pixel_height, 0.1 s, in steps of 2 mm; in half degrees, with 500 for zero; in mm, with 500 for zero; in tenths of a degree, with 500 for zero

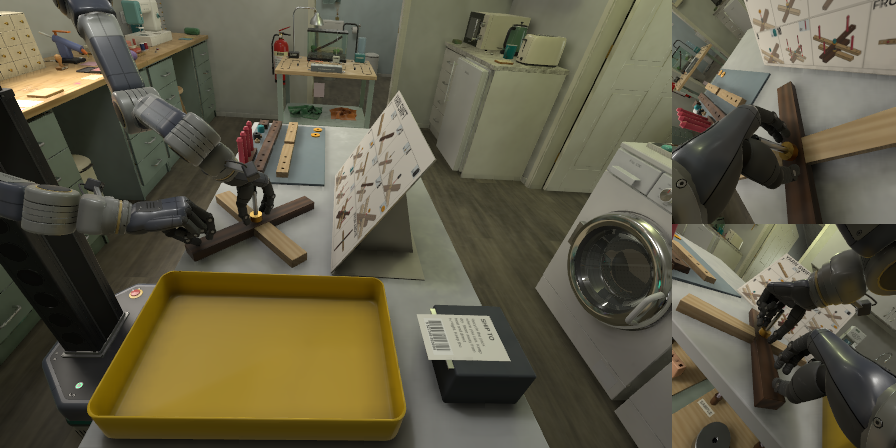R -248 432 531, 45 86 22, 78 -50 38, 11, tips 15 34 125, 24 60 126, 6 60 125, -10 40 66, -21 39 60. L -155 433 624, 0 100 0, -53 0 -85, 42, tips 15 -18 125, 23 -75 125, 6 -75 125, -10 -40 66, -21 -39 59. Base. Camera 1276, 4 58 81, 100 -6 0

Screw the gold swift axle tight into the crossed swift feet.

R200238419499500501511t497490502i499500499m500500500r500500500l500500500 L255213421500500500499t500500500i500501500m500500500r500500500l500500500 B500500500
